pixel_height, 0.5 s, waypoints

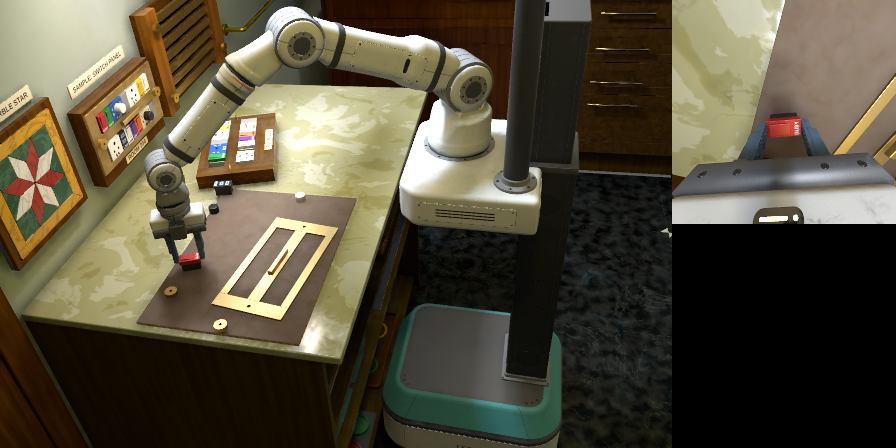R -413 896 1111, 0 100 0, 99 0 15, 46. Base. Camera 940, -6 60 80, 100 9 0

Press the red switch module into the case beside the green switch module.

R187245061500501500490 B500500500
